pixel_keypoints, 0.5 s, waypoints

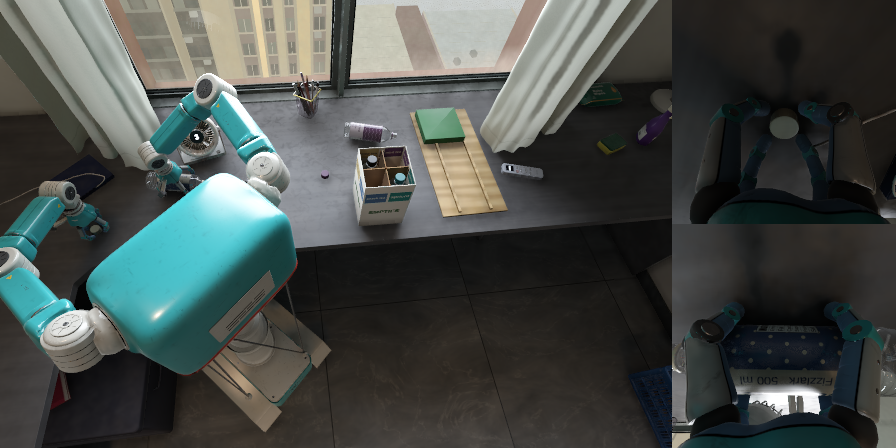R -577 -150 1385, -2 30 95, -68 -71 20, 109, tips 0 -61 123, 61 0 123, 0 62 123, -61 0 123. L -819 16 1288, -4 50 86, -100 -6 -1, 46, tips 0 30 123, 29 0 123, 0 -29 123, -29 0 123. Base. Camera 1930, 4 -50 -87

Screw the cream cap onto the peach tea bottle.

R329416500352454500333422499t500505500i492500500m500492500r506500500 L241478499252505499268507499t500493500i493500500m500506500r506500500 B500500500
